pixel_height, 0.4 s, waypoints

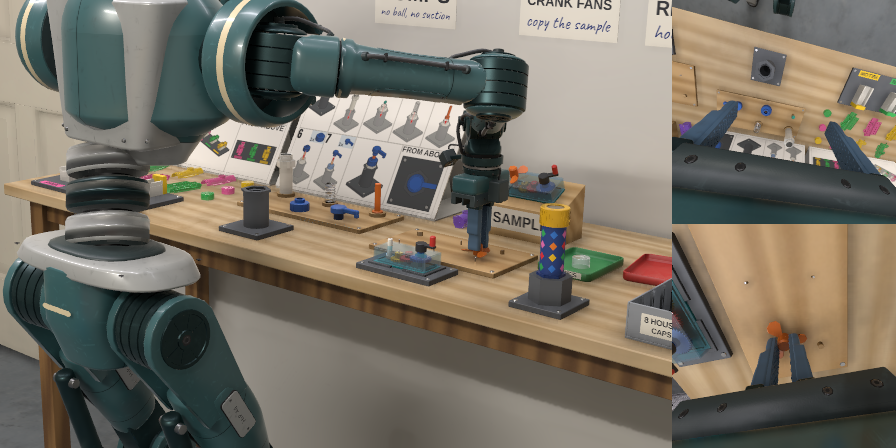R 250 526 1839, 0 100 -1, 64 1 77, 14. L -176 257 2069, 0 100 0, -77 0 64, 110. Base. Camera 562, 0 26 97, 100 -1 0

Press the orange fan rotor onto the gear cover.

R459216082501476500486 L238063305 B499500500
